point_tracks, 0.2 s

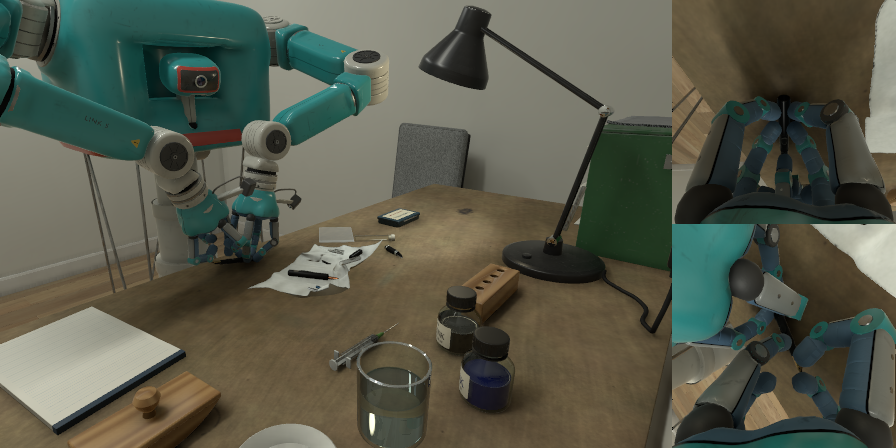R -194 48 761, 27 71 65, -48 68 -55, 6, tips 0 0 123, 19 0 91, 0 19 91, -19 0 91. L -161 58 798, -17 97 15, 98 17 0, 12, tips 0 13 122, 13 0 121, 0 -12 121, -13 0 121. Camera 315, -1 -95 -31
0: (193.0, 199.2, 0.683)
1: (230.4, 244.7, 0.768)
2: (221.3, 255.2, 0.754)
3: (0.000, 0.000, 0.123)
4: (0.019, 0.000, 0.091)
5: (0.000, 0.019, 0.091)
6: (-0.019, 0.000, 0.091)
10: (257.7, 190.7, 0.780)
11: (256.9, 255.7, 0.798)
12: (239.7, 252.7, 0.798)
13: (0.000, 0.013, 0.122)
14: (0.013, 0.000, 0.121)
15: (0.000, -0.012, 0.121)
16: (-0.013, 0.000, 0.121)

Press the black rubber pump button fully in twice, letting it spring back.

0: (192.8, 202.7, 0.685)
1: (230.1, 247.9, 0.769)
2: (220.9, 258.5, 0.755)
4: (0.019, 0.000, 0.092)
10: (257.8, 191.7, 0.781)
11: (253.6, 256.0, 0.799)
12: (243.0, 254.1, 0.799)
13: (-0.001, 0.013, 0.122)
14: (0.013, -0.002, 0.122)
15: (-0.002, -0.006, 0.118)
16: (-0.007, -0.002, 0.118)
